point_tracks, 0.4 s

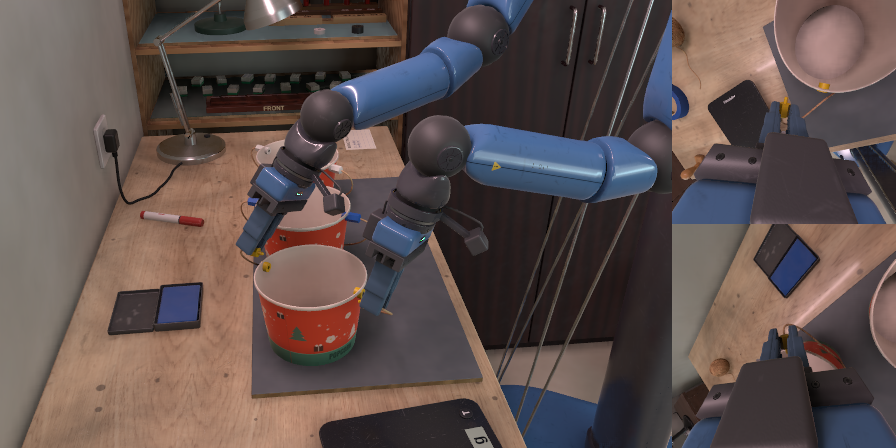R -128 28 1028, -52 81 28, 41 -6 91, 14. L 53 100 903, -32 86 40, 43 -24 87, 14. Base. Camera 1506, -1 -87 -50
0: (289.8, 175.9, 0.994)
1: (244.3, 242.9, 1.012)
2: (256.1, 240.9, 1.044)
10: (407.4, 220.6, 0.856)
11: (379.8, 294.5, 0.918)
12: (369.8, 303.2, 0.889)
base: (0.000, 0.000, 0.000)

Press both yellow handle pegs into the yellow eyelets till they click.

0: (283.2, 183.8, 1.007)
1: (241.1, 249.5, 1.032)
2: (248.2, 248.3, 1.050)
10: (413.7, 219.5, 0.892)
11: (385.0, 292.3, 0.948)
12: (379.3, 297.1, 0.931)
